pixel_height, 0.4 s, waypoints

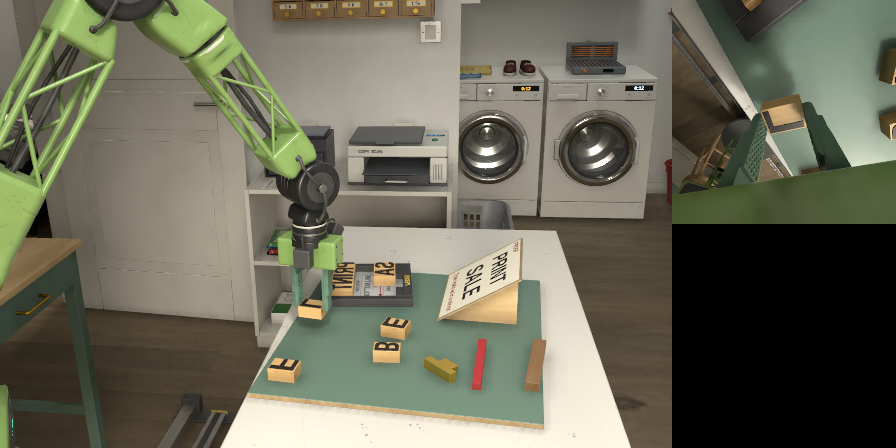R -64 600 1259, 0 100 0, 94 0 -34, 45. Base. Camera 651, -1 33 94, 100 3 0

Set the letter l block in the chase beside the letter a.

R324290072500551500495 B500500500
